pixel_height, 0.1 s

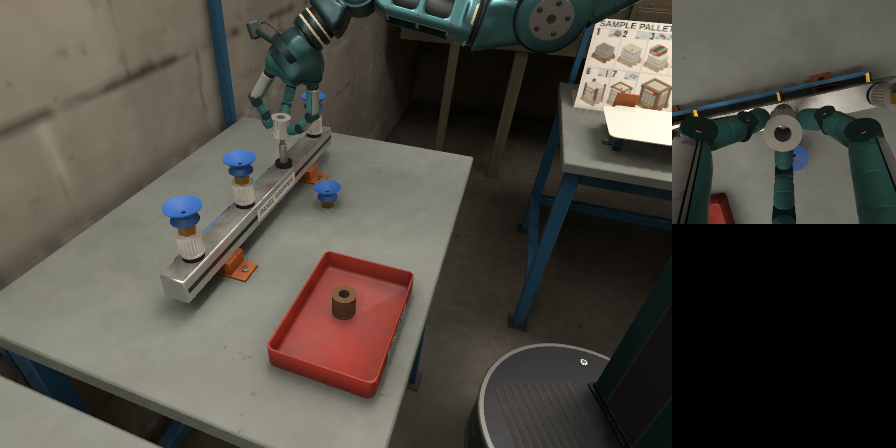R -91 319 736, -27 95 18, 87 17 46, 29, tips 0 -24 152, 19 11 152, -20 11 151. Camera 477, 1 59 80, 100 -1 0

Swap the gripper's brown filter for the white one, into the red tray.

R281121156497500495485t500507497i493493496m507495497
